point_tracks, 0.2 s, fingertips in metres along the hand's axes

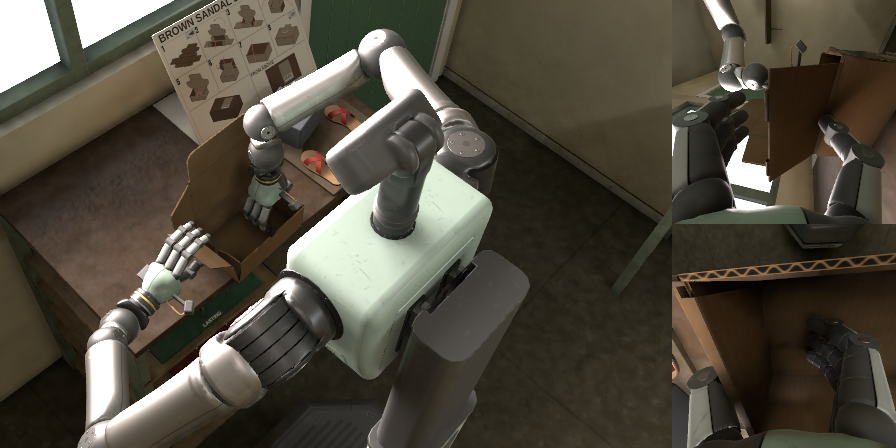R -155 -29 1829, -3 53 85, -63 65 -43, 60, tips 0 -43 145, 23 34 147, 0 34 146, -23 34 146. L -287 46 1624, 63 -70 34, 2 46 89, 84, tips 0 51 145, 23 -51 147, 0 -50 147, -23 -51 147. Base. Camera 2348, 8 -58 -81
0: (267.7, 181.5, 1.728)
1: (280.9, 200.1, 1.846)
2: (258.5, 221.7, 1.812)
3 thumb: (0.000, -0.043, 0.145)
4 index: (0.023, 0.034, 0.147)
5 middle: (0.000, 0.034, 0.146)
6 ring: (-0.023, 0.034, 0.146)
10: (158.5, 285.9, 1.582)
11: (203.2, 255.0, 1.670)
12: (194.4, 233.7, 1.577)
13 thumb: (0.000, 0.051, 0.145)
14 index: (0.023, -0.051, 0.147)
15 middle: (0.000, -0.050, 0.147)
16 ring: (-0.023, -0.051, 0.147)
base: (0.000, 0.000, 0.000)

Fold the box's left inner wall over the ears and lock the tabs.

0: (267.8, 183.4, 1.732)
1: (279.9, 203.0, 1.848)
2: (259.9, 222.3, 1.818)
3 thumb: (0.000, -0.038, 0.145)
4 index: (0.023, 0.031, 0.147)
5 middle: (0.000, 0.031, 0.146)
6 ring: (-0.023, 0.031, 0.146)
10: (158.5, 285.8, 1.582)
11: (203.3, 255.0, 1.670)
12: (194.4, 233.5, 1.577)
16 ring: (-0.023, -0.051, 0.146)
